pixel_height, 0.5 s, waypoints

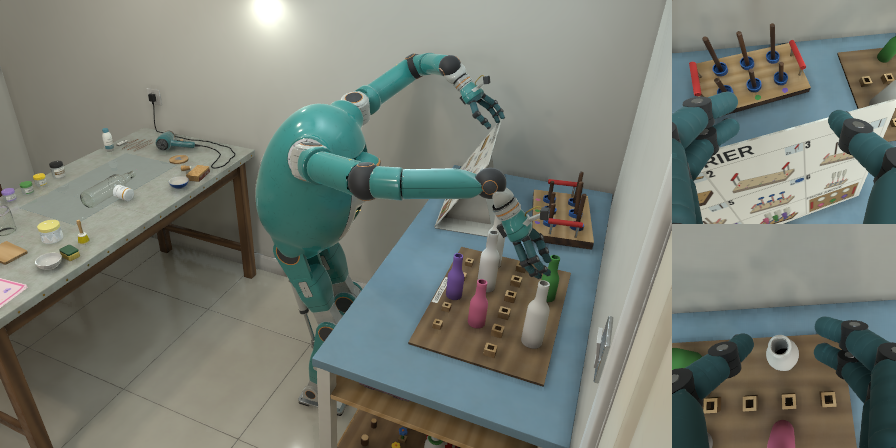R 481 782 1111, 57 77 -29, -45 0 -89, 47, tips 0 -33 146, 12 32 147, -12 32 147. L 515 693 1815, 59 65 -47, -62 -1 -79, 70, tips 0 44 146, 12 -43 146, -12 -44 147. Base. Camera 1037, -1 51 86, 100 1 0

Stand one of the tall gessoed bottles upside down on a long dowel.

R545268239500498500501t500500500i500500500m500500500 L492120344t500500500i500499500m500500500 B500500500
